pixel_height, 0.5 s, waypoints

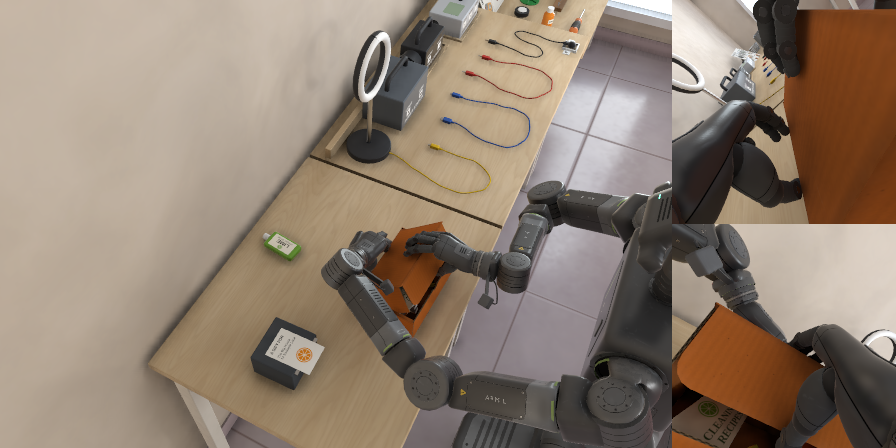R 178 1194 832, -65 71 26, -61 -70 38, 84, tips -9 -14 117, 22 82 126, 3 87 126, -14 80 122, -31 79 111. L 80 1249 878, 8 95 30, -52 30 -80, 56, tips 15 -12 124, 23 -84 125, 7 -83 125, -10 -41 64, -21 -40 58. Base. Camera 1347, -1 78 62, 100 1 0

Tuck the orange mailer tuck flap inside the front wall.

R416261149494501492473t498508502i499481499m501480500r501485499l504485500 L375260095499501500499t501501500i501501500m500500500r500500500l500500500
